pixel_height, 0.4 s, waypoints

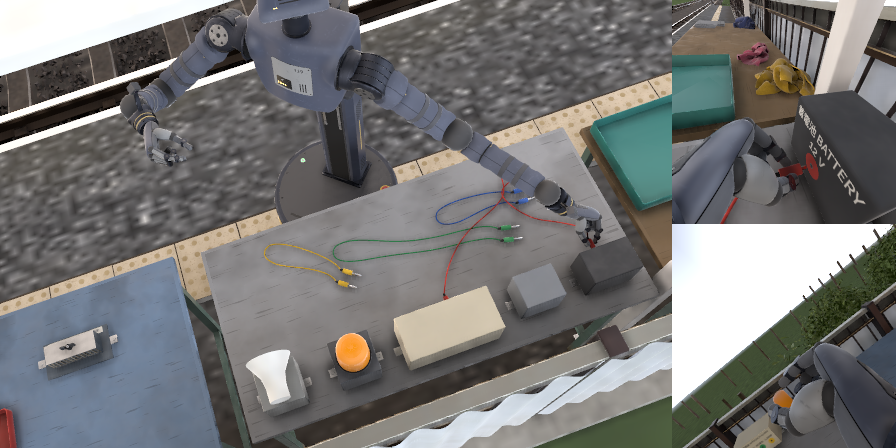R -518 1447 860, 94 12 -31, -28 -20 -94, 13, tips 15 27 125, 15 66 125, 6 44 74, -10 40 66, -22 39 60. L 600 1880 751, 20 76 -61, -95 0 -31, 2, tips 17 -35 124, 16 -59 126, 7 -45 63, -10 -43 57, -22 -42 52. Base. Camera 1930, -8 91 40, 100 9 0

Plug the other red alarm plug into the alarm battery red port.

R183151483500500500499t500500500i500500500m500500500r500500501l500500501 L592243052499501500498t500493498i501508498m500500500r500500500l501501500
